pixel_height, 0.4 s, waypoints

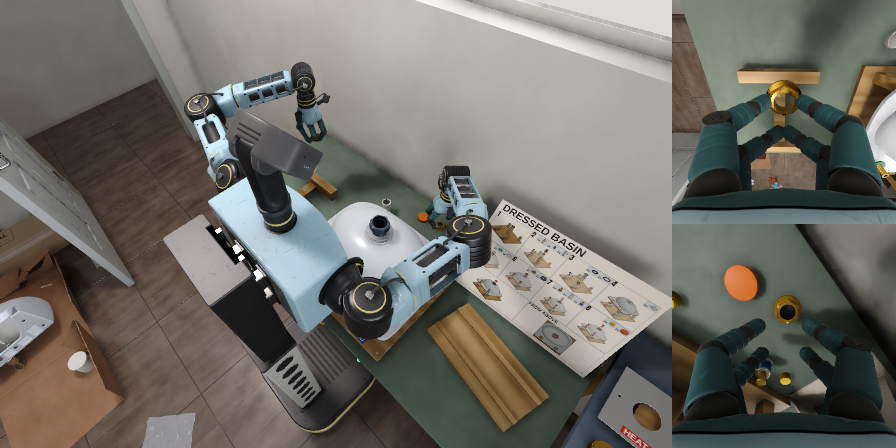R 295 957 681, 0 100 0, 100 0 -3, 37, tips 19 -27 131, 19 26 131, -19 26 131, -19 -26 131. L -137 764 925, 0 100 0, 68 0 -73, 22, tips 19 19 130, 19 -19 131, -19 -6 126, -19 5 126. Base. Camera 1013, -6 81 58, 100 7 0

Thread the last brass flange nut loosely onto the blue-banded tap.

R440226021500502500501t500500500i500500500m500500500r500499500 L312136250500500500485t500482493i500531485m500513493r500486492 B500500500
